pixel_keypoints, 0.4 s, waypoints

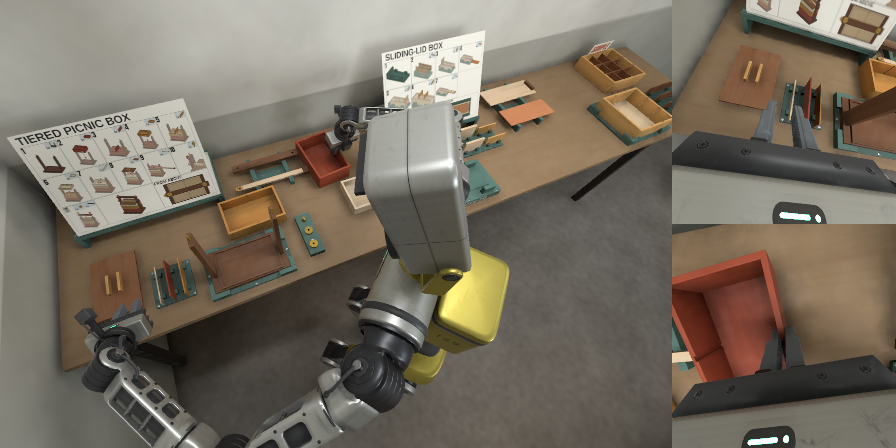R 1 -273 1190, -19 25 95, 87 -40 28, 7. L -501 203 782, -36 -32 88, 91 -33 25, 22. Base. Camera 958, 6 -49 -87

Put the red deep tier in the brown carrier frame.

R507354480498382483502380480 L283669500 B500500500
